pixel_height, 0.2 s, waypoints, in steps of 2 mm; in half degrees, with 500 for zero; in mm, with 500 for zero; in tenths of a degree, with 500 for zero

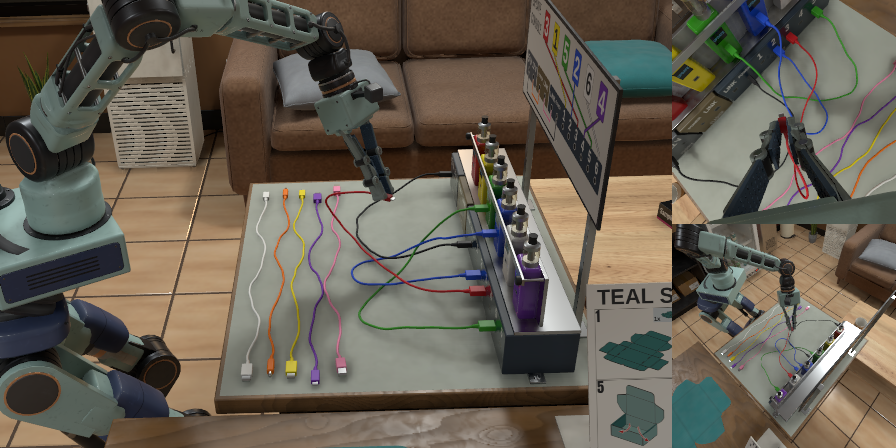R 58 696 1266, 36 90 -23, -53 -1 -85, 12. Base. Camera 1623, -1 52 85, 100 3 0

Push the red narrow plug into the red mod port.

R382163471501479500495
